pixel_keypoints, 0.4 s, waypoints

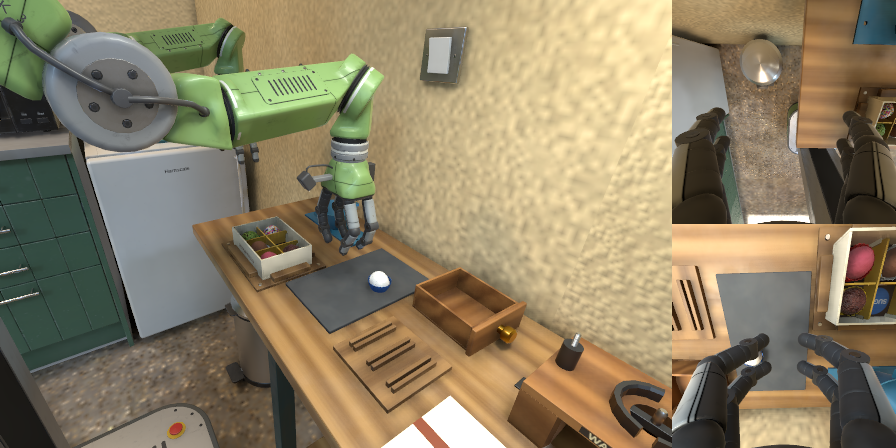R 15 27 608, -4 90 44, -57 -39 73, 31, tips 18 -24 147, 18 24 146, -18 23 146, -18 -23 146. L -256 -189 878, -2 90 44, 56 38 -73, 126, tips 18 74 147, 18 -74 147, -18 -74 147, -18 74 147. Base. Camera 388, 3 -89 -45

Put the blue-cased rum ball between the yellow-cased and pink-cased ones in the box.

R549449472554556471532534479t500500500i500499500m500500500r500500500 L396318500412401500393382500 B500500500
